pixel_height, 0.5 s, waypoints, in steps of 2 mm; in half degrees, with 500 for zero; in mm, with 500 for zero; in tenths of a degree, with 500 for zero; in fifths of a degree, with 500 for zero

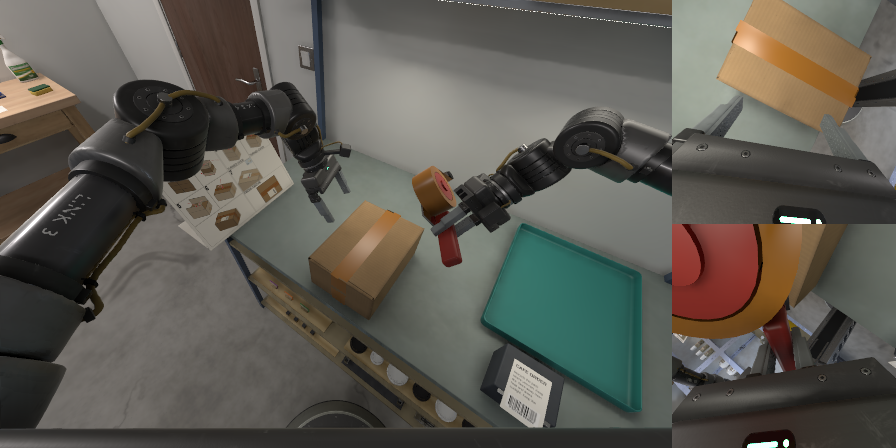R 225 431 343, -70 68 -23, 71 69 -13, 22. L 5 493 498, 43 88 -18, -38 0 -93, 109. Base. Head 0 49. Camera 1573, 0 76 65, 100 0 0

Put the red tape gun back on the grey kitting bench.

R470230541491511453478 L337202540500499500500 B500500500
